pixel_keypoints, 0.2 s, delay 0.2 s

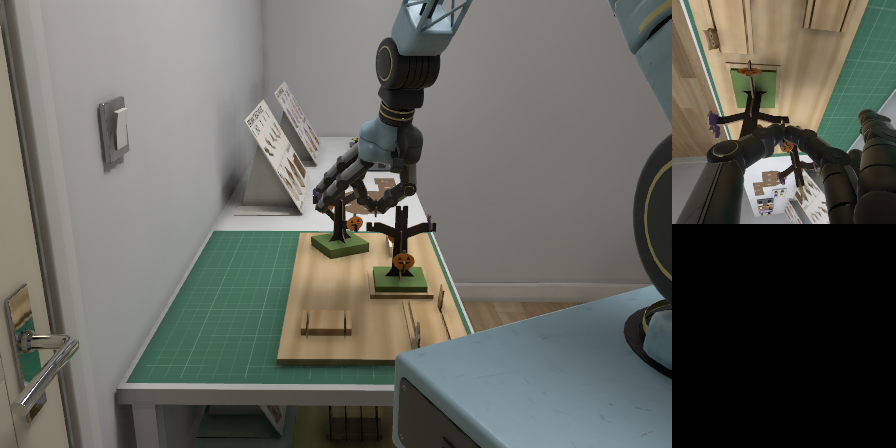R 77 -41 1175, -14 79 59, -99 -12 -7, 0, tips 0 -11 174, 30 103 172, 0 8 177, -30 105 172. Camera 538, 0 -95 -32

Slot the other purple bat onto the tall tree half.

R550389505545471506531468505t500518491i500492504m500471483r500492504
